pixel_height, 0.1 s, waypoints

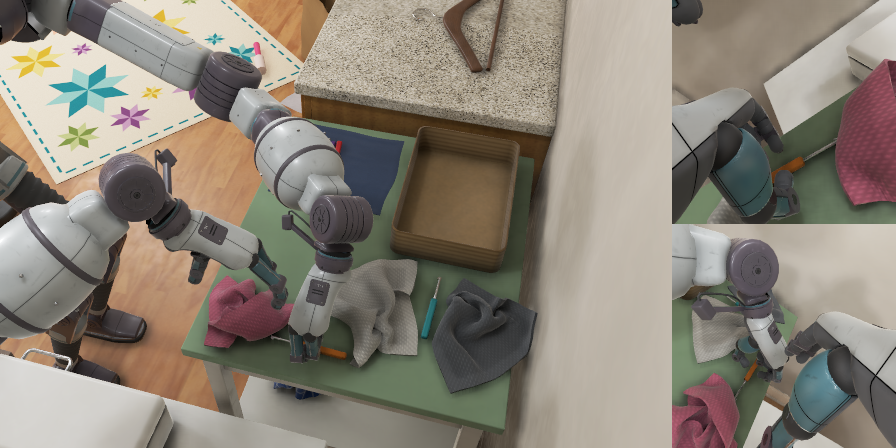R -166 871 619, 0 100 0, 97 0 -23, 119, tips 21 -14 152, 30 130 154, 6 130 155. L -51 1055 620, 0 100 0, 30 0 96, 14, tips 24 -34 133, 26 -82 136, 9 -54 93. Camera 1079, 0 76 65, 100 1 0

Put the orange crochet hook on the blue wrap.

R236284207 L311342020499500500500t500500500i500500500m500500500
